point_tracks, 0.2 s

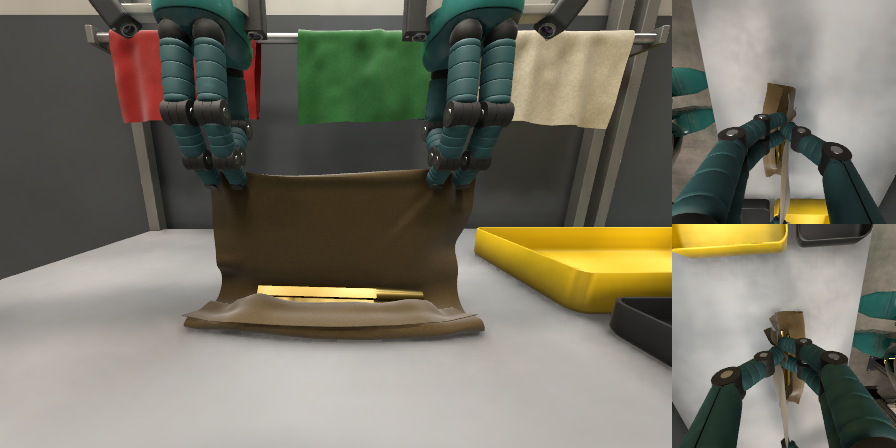R 98 -47 209, -1 98 22, 0 22 -98, 0, tips 0 -8 145, 12 2 146, -12 3 146. L -97 -49 210, 0 97 22, 1 -22 97, 0, tips 0 5 146, 12 -5 147, -12 -6 148. Base. Head 0 13. Camera 135, 0 -98 -22
0: (464.1, 8.7, 0.183)
1: (442.3, 169.1, 0.218)
2: (452.8, 169.0, 0.199)
3: (0.000, -0.008, 0.145)
4: (0.012, 0.002, 0.146)
5: (-0.012, 0.003, 0.146)
10: (208.6, 7.6, 0.183)
11: (230.2, 167.7, 0.220)
12: (219.7, 167.6, 0.200)
13: (0.000, 0.005, 0.146)
14: (0.012, -0.005, 0.147)
15: (-0.012, -0.006, 0.148)
base: (0.000, 0.000, 0.000)
head: (0.001, 0.219)

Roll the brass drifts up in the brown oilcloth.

0: (471.1, -7.1, 0.175)
1: (447.6, 162.1, 0.210)
2: (459.1, 161.3, 0.191)
3: (0.000, 0.012, 0.134)
4: (0.012, -0.013, 0.138)
5: (-0.012, -0.012, 0.138)
10: (202.4, -8.8, 0.176)
11: (225.5, 159.6, 0.213)
12: (213.9, 158.6, 0.193)
13: (0.000, -0.017, 0.133)
14: (0.012, 0.013, 0.138)
15: (-0.012, 0.013, 0.138)
head: (0.001, 0.221)
